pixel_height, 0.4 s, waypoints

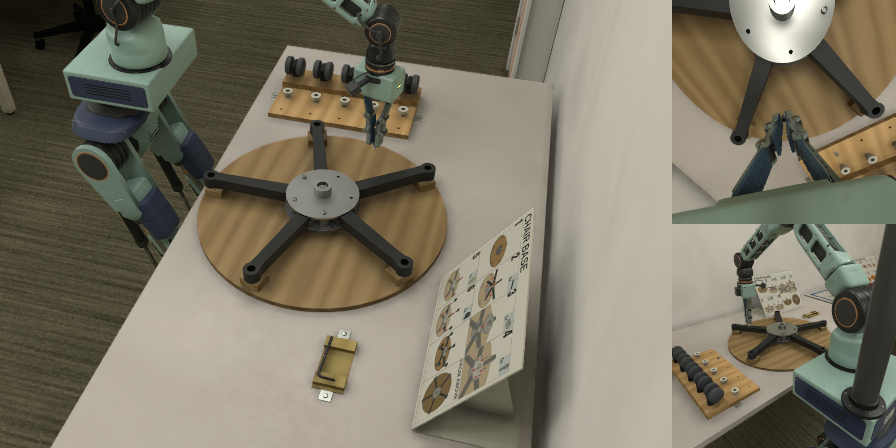R 104 994 1306, 0 100 0, -87 0 50, 8. Base. Camera 1116, 1 70 71, 100 -1 0

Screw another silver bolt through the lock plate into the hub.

R361158120500439500492 B500500500
